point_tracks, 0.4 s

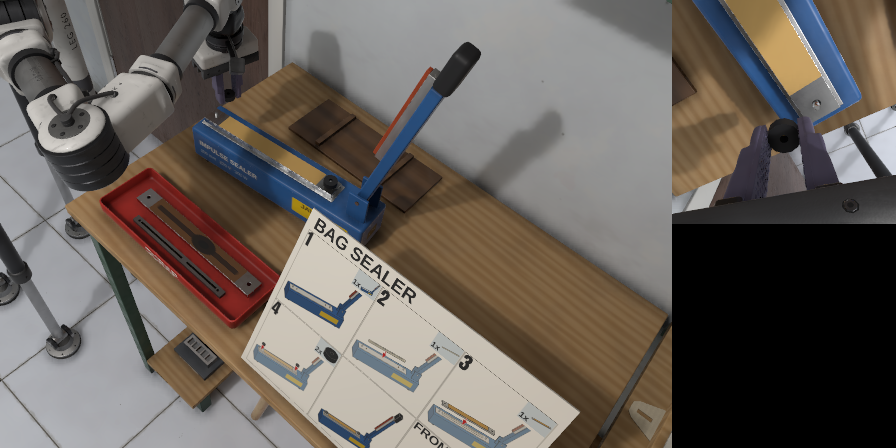R -205 -249 1138, -9 58 81, -82 42 -39, 24. Base. Camera 1725, 9 -59 -81
0: (223.2, 40.3, 1.040)
1: (237.6, 88.4, 1.146)
2: (217.1, 96.1, 1.129)
base: (0.000, 0.000, 0.000)

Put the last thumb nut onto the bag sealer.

0: (208.7, 37.5, 1.009)
1: (218.1, 89.2, 1.110)
2: (209.2, 93.6, 1.101)
